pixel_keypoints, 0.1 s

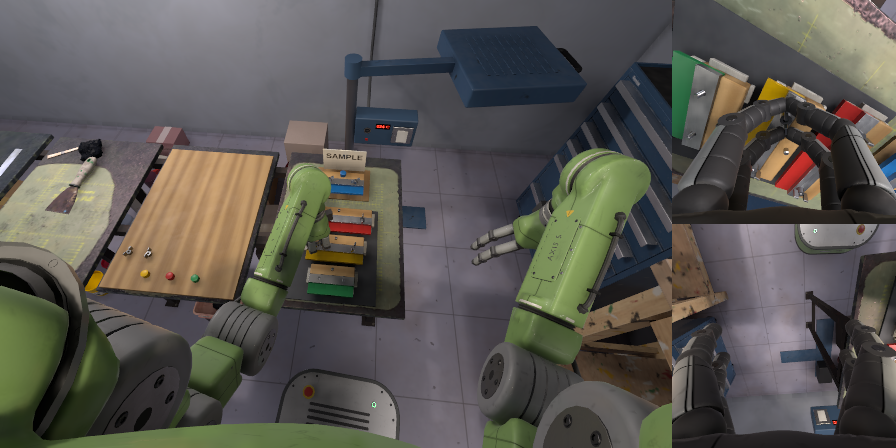R 374 73 635, 0 53 85, -99 -14 9, 126, tips 18 -74 147, 18 74 147, -18 74 147, -18 -74 147. L -55 54 826, 0 53 85, -36 -79 49, 0, tips 19 7 145, 18 -3 145, -18 -5 146, -18 9 146. Base. Camera 781, 0 -53 -85

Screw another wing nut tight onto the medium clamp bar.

R708506500 L476493501478523501480532501t499504500i500495500m500496500r500501499 B500500500
